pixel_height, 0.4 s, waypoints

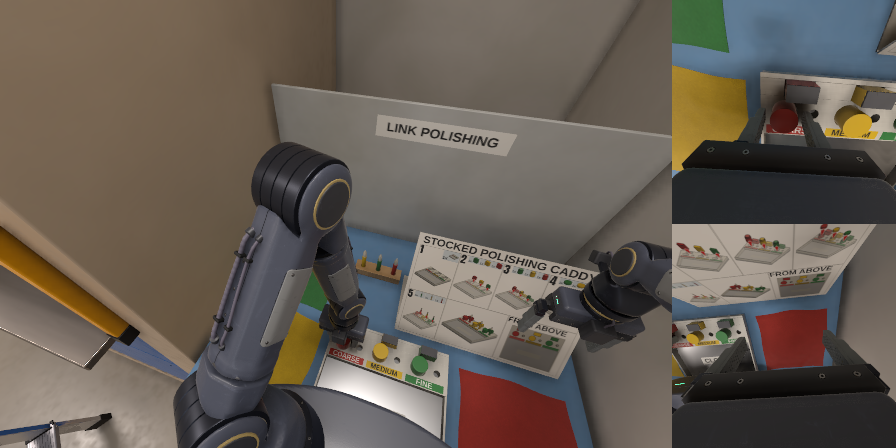R 430 534 208, 0 100 1, 95 0 -32, 110. L 18 732 276, 0 100 0, 95 0 -33, 52. Base. Camera 786, 0 73 69, 100 0 0

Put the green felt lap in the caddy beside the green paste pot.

R556334252 L343333083
